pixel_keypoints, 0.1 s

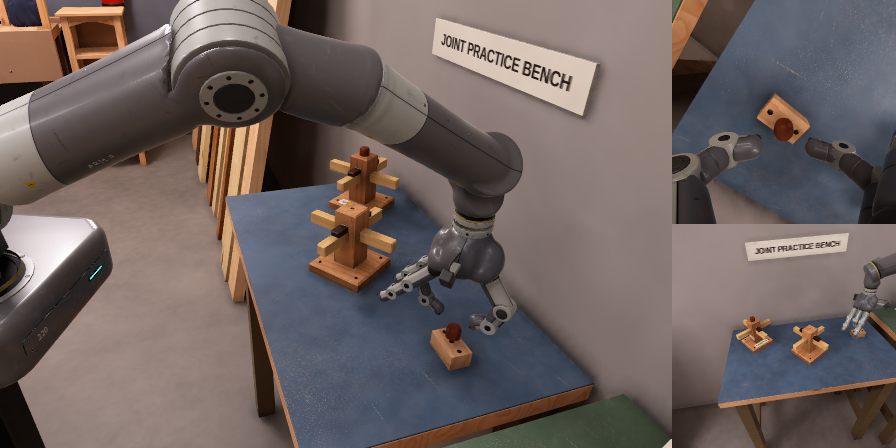R 202 159 835, -2 87 50, -82 -30 49, 43, tips 0 -34 157, 30 123 158, 0 33 160, -30 125 157. Camera 631, 2 -87 -50

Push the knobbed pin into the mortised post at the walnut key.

R628557505636657503599633506t500500500i500501499m500500500r500500500
